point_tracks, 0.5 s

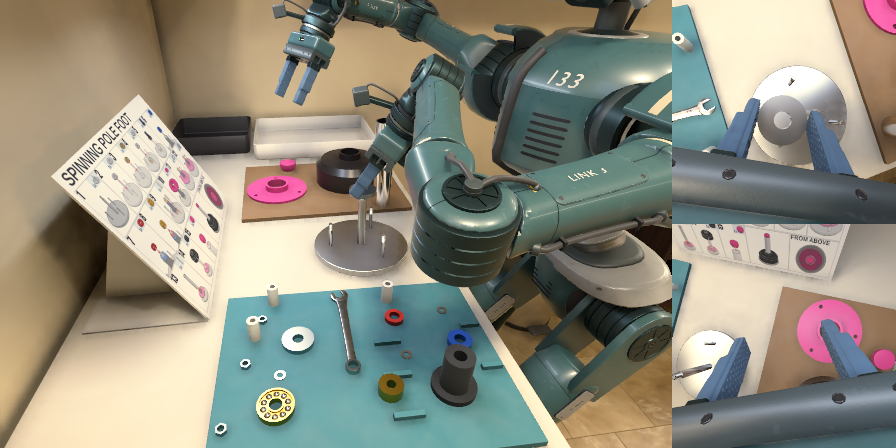R -97 -272 859, -42 88 20, -56 -43 71, 71. L 47 -70 713, -47 64 60, 37 -48 80, 47. Base. Camera 477, 0 -86 -52
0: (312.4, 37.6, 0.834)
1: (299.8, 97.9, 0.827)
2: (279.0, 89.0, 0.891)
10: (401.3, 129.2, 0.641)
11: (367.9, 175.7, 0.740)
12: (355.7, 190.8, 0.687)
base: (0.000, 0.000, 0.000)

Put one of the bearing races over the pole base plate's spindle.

0: (312.4, 37.6, 0.835)
1: (299.9, 97.9, 0.827)
2: (279.0, 89.1, 0.891)
10: (400.6, 124.3, 0.686)
11: (368.4, 169.4, 0.781)
12: (358.7, 181.2, 0.736)
